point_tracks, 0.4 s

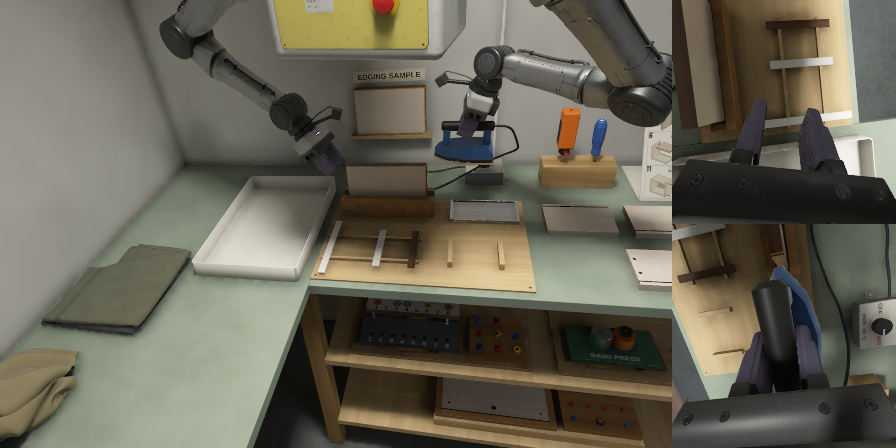R 325 -238 1164, -22 75 63, 22 -59 78, 25. L -7 -150 1187, 64 74 20, -45 57 -69, 34. Base. Camera 778, -13 -80 -58
0: (484.6, 83.3, 1.089)
1: (464.5, 132.1, 1.147)
2: (464.6, 124.3, 1.182)
10: (301.6, 127.4, 1.164)
11: (327.4, 169.4, 1.169)
12: (337.0, 159.2, 1.206)
base: (0.000, 0.000, 0.000)

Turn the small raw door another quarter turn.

0: (475.2, 82.7, 1.094)
1: (455.8, 129.1, 1.161)
2: (456.0, 125.8, 1.177)
10: (301.8, 127.3, 1.164)
11: (327.5, 169.3, 1.169)
12: (337.2, 159.1, 1.206)
